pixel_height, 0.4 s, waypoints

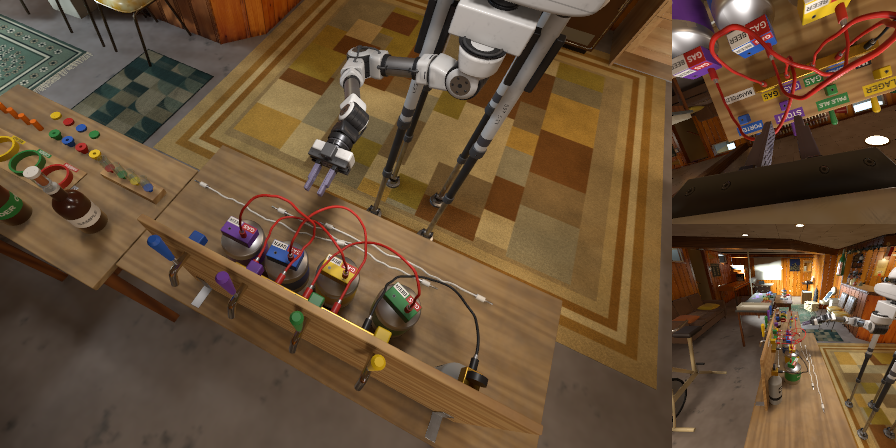R -18 717 484, -45 28 -85, 86 -11 -49, 28. Base. Camera 1085, 5 88 47, 100 -5 0

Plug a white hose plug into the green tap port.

R320169381493522439500 B500500500
